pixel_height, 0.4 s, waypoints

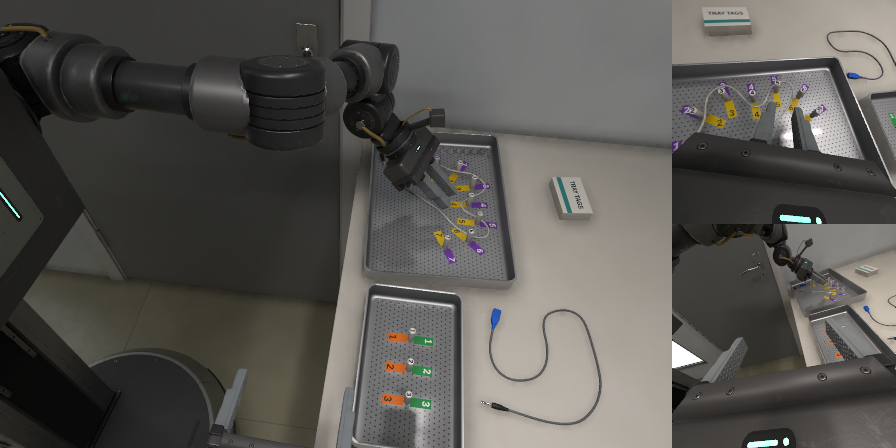R -49 570 204, 14 27 95, 99 6 -16, 110. L 193 707 607, 67 66 -34, -45 0 -89, 23. Camera 773, 0 79 61, 100 0 0

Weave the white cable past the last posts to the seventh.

R293390203 L442208021500505500500
